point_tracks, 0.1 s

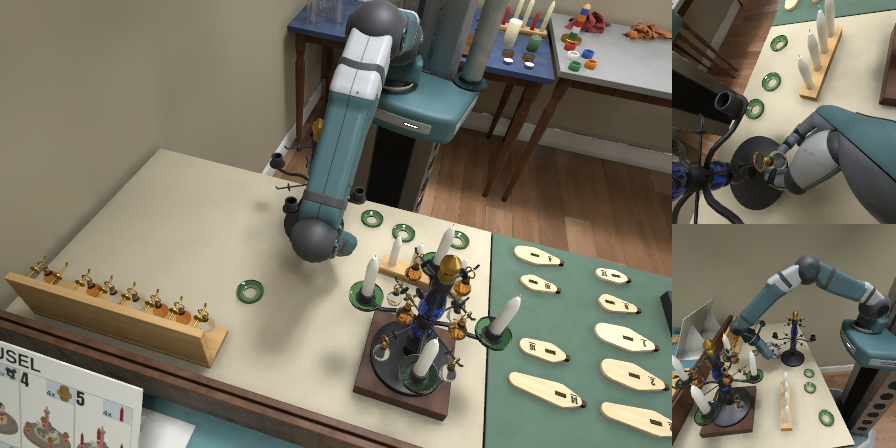R -19 6 913, -36 -31 88, 71 51 48, 13, tips 16 27 124, 16 65 125, 7 44 63. Base. Camera 785, 8 -67 -73
0: (347.8, 245.7, 0.808)
1: (320.5, 221.6, 0.905)
2: (331.7, 229.5, 0.921)
3: (0.016, 0.027, 0.124)
4: (0.016, 0.065, 0.125)
5: (0.007, 0.044, 0.063)
base: (0.000, 0.000, 0.000)

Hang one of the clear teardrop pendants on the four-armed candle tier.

0: (345.4, 243.0, 0.818)
1: (321.6, 220.6, 0.918)
2: (328.2, 225.4, 0.928)
3: (0.015, 0.034, 0.122)
4: (0.017, 0.058, 0.123)
